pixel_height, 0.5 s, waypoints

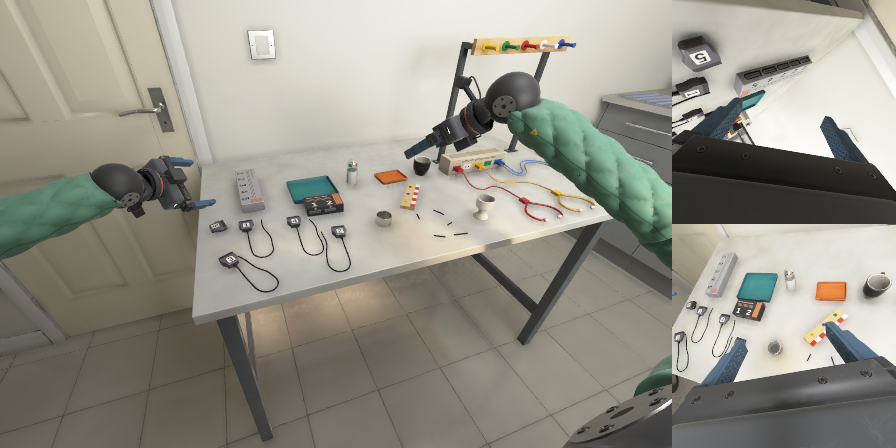R 217 272 691, -50 67 55, 75 3 66, 110. L -357 369 692, 34 41 84, -51 -67 54, 110. Camera 494, 0 59 81, 100 0 0

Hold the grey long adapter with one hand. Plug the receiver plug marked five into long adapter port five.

R425147222500500500500 L198194094454493496500
